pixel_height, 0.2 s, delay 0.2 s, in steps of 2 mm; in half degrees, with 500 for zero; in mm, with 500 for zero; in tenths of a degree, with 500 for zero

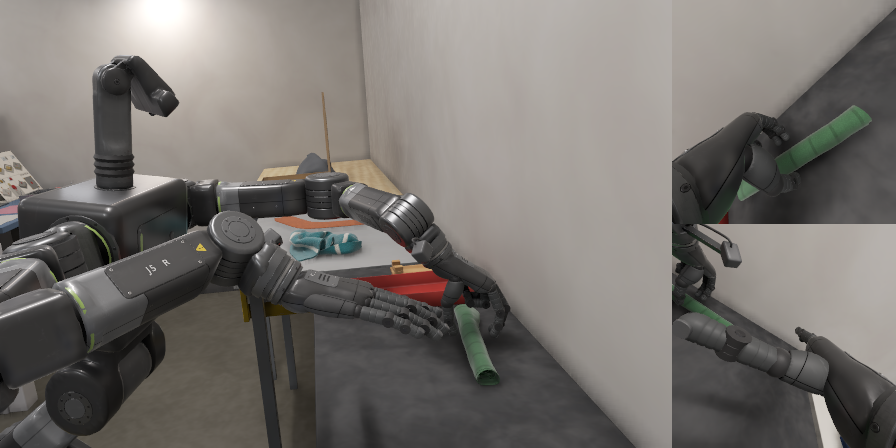R 15 327 629, 30 95 -3, 95 -30 -12, 96, tips 122 2 29, 26 144 97, 5 145 109, -17 138 105, -40 123 85. L 202 415 870, -1 100 0, -100 -1 10, 52, tips 15 -13 124, 24 -80 125, 7 -80 125, -10 -41 66, -22 -39 60. Base. Camera 1269, -2 24 97, 100 9 0

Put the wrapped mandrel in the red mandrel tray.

R369355471500500500500t500500500i500500500m500500500r500500500l500500500 L472336418500500500499t500500500i500500500r500500500l501500499 B500500500
